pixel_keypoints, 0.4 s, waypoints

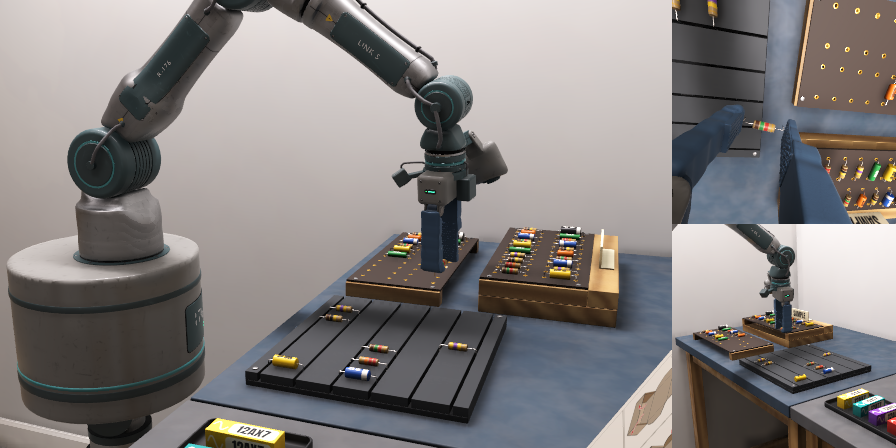R 181 50 1148, 7 94 33, 51 -32 80, 49. Camera 394, -1 -97 -23

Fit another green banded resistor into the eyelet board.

R607430570596536579628524546
